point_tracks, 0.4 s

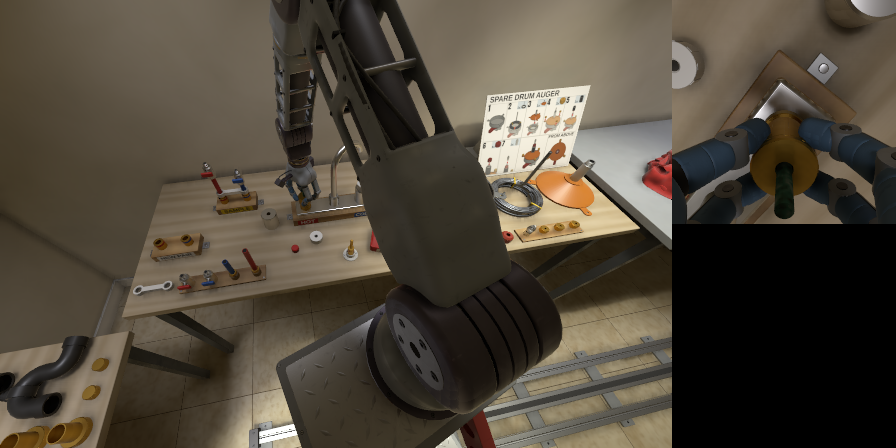R -105 -90 843, 0 59 81, -76 -52 38, 16, tips 19 -15 145, 18 17 146, -18 17 145, -18 -17 146. Base. Head -28 54. Camera 721, 0 -59 -81
0: (299.2, 168.5, 0.746)
1: (307.3, 198.7, 0.836)
2: (299.5, 193.5, 0.850)
3: (0.019, -0.015, 0.145)
4: (0.018, 0.017, 0.146)
5: (-0.018, 0.017, 0.145)
6: (-0.018, -0.017, 0.146)
base: (0.000, 0.000, 0.000)
head: (-0.481, 0.936)

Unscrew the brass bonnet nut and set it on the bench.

0: (299.0, 168.1, 0.746)
1: (306.3, 195.2, 0.844)
2: (300.0, 196.3, 0.841)
3: (0.018, -0.001, 0.139)
4: (0.018, -0.007, 0.135)
5: (-0.018, -0.006, 0.135)
6: (-0.018, 0.008, 0.134)
head: (-0.483, 0.936)
